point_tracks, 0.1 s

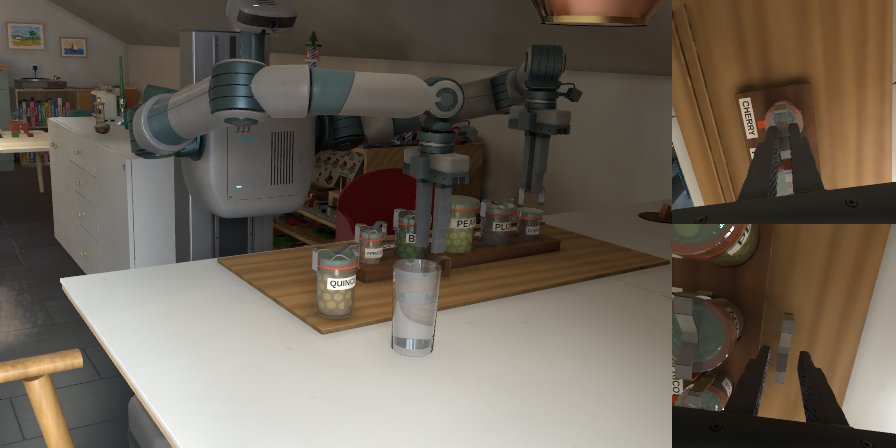R 170 34 1305, -3 97 24, 52 22 -83, 34. L 417 -78 1535, -3 97 24, 52 22 -83, 13. Base. Camera 1171, 3 -97 -24
0: (433.6, 176.3, 1.276)
1: (420.0, 238.4, 1.327)
2: (438.9, 245.7, 1.282)
10: (537.0, 129.4, 1.506)
11: (537.2, 187.4, 1.521)
12: (525.7, 184.7, 1.549)
base: (0.000, 0.000, 0.000)

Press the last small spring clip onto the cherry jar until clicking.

0: (433.1, 179.6, 1.279)
1: (419.6, 241.5, 1.330)
2: (438.4, 248.8, 1.284)
10: (537.0, 131.0, 1.507)
11: (535.0, 188.4, 1.528)
12: (527.9, 186.7, 1.544)
